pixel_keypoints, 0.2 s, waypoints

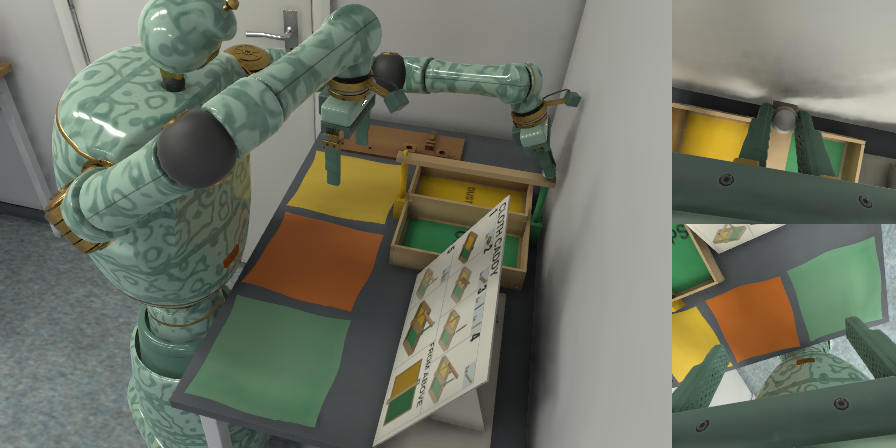R 20 -110 988, 0 75 66, -40 61 -69, 110. L 455 -121 1287, 46 75 48, -28 63 -72, 22. Base. Camera 971, 0 -75 -66

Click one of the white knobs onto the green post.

R512301500 L693348504710421510710414497 B500500500
